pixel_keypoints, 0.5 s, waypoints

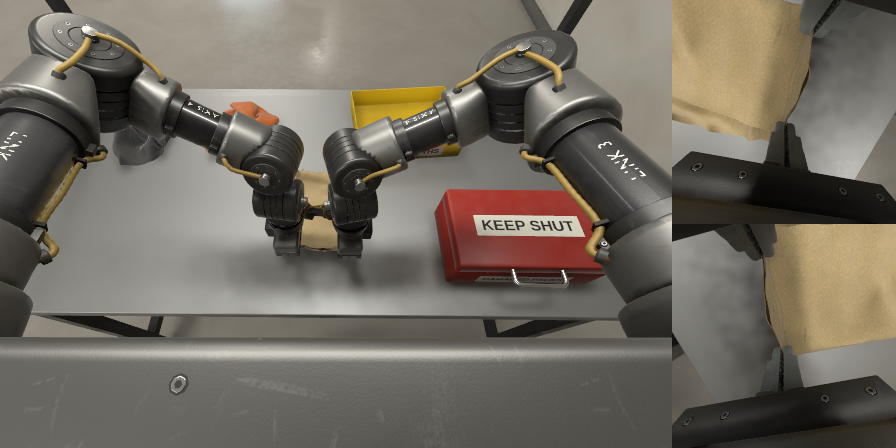R 26 49 698, 0 42 91, 0 -91 42, 3. L -93 46 701, 1 43 90, -2 90 -43, 2. Base. Head 0 61. Camera 673, 0 -48 -87

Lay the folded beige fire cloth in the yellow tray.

R538374243525435298523423293 L443378230459438288459427283 B500500500
